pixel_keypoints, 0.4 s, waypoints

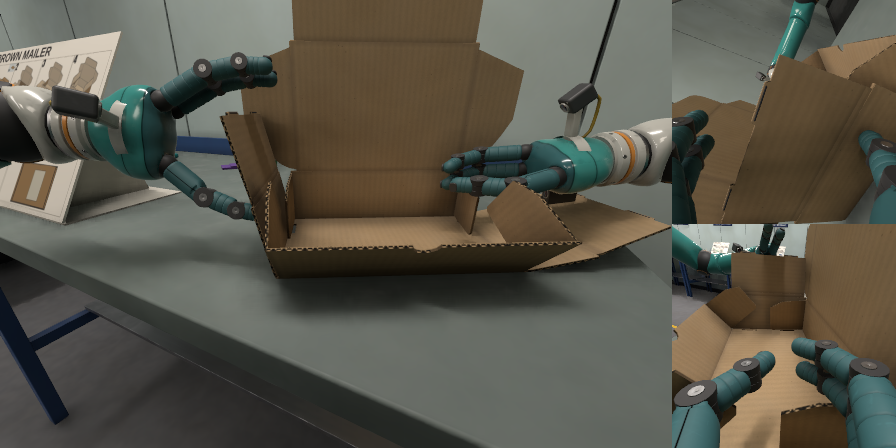R 148 -53 332, -98 12 12, 5 -49 87, 15, tips 0 -16 146, 12 14 147, -12 17 147. L -82 -84 284, 100 6 5, -6 100 7, 125, tips 0 73 145, 12 -71 147, -12 -69 148. Base. Head 4 22. Camera 152, 0 -93 -38

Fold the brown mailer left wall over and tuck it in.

R726430521626459510615442522t500499500i500501500m500498499 L303367480428477541424260426t500499500i500500500m500498499 B500500500 E500499
